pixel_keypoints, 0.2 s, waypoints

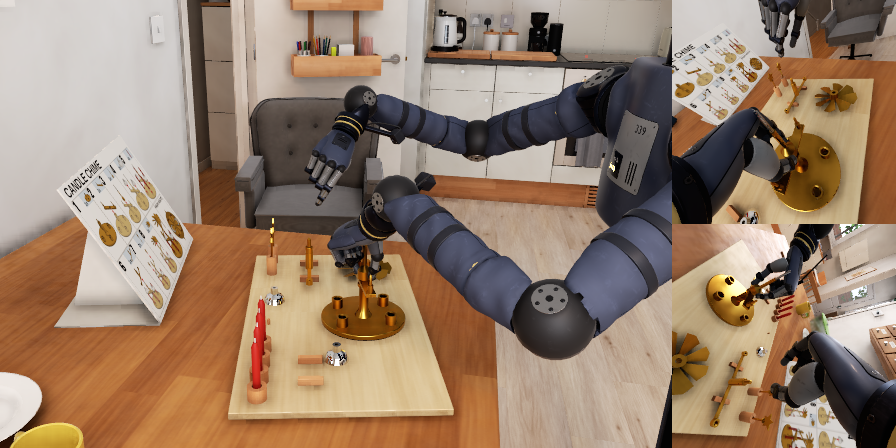R -30 -56 1318, -44 85 29, -10 27 -96, 19, tips 15 23 124, 16 70 125, 7 43 75, -10 40 66, -21 39 59. L 48 84 1157, 12 82 55, 73 30 -61, 10, tips 17 -29 124, 15 -62 125, 7 -45 63, -10 -43 56, -22 -42 51. Base. Camera 592, 1 -94 -35

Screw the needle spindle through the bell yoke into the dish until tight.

R510382500486455502483462498t500500500i500500500m500500500r500500500l500500500 L512484509528572503523566501t499489497i501509497r500500500l501501500 B500500501
